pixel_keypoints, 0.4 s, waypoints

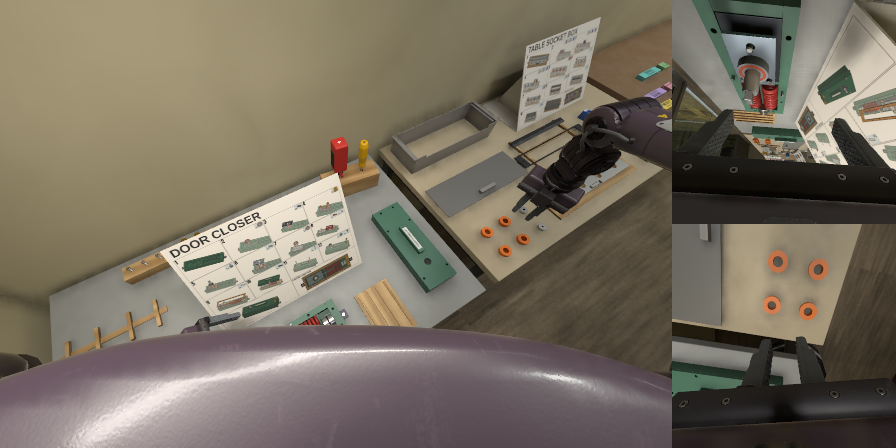R 490 -32 699, 0 49 87, 71 62 -35, 26. L -207 261 597, 61 4 79, -50 -75 43, 110. Base. Head 0 60. Camera 770, 0 -50 -87

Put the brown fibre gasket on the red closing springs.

R718437500 L278730470336665490349752487 B500500500 E500500
